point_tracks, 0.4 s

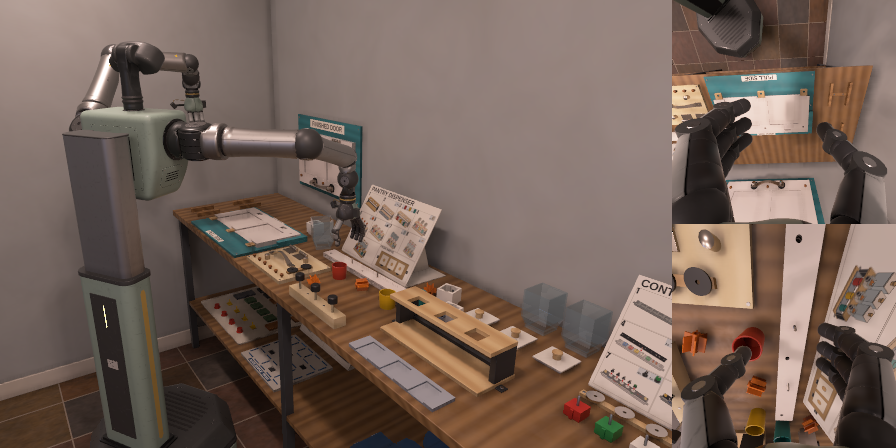R 42 57 1939, 0 94 33, 74 -22 63, 76, tips 0 -48 145, 23 46 146, 0 46 147, -23 46 147. L -613 -403 2254, 0 95 31, -44 -28 85, 76, tips 0 48 145, 23 -46 147, 0 -46 146, -23 -46 147. Base. Camera 1619, 0 -95 -32
0: (346.6, 207.8, 1.899)
1: (336.8, 241.4, 1.908)
2: (355.5, 235.2, 1.969)
3: (0.000, -0.048, 0.145)
4: (0.023, 0.046, 0.146)
5: (0.000, 0.046, 0.147)
6: (-0.023, 0.046, 0.147)
10: (192.1, 102.4, 2.217)
11: (192.2, 129.3, 2.295)
12: (196.7, 132.0, 2.213)
13: (0.000, 0.048, 0.145)
14: (0.023, -0.046, 0.147)
15: (0.000, -0.046, 0.146)
16: (-0.023, -0.046, 0.147)
base: (0.000, 0.000, 0.000)

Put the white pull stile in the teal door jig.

0: (359.1, 209.2, 1.879)
1: (348.0, 242.6, 1.893)
2: (368.7, 237.4, 1.944)
3: (0.000, -0.048, 0.144)
4: (0.023, 0.047, 0.146)
6: (-0.023, 0.047, 0.147)
10: (192.2, 102.5, 2.217)
11: (192.2, 129.3, 2.295)
12: (196.8, 132.1, 2.213)
13: (0.000, 0.048, 0.144)
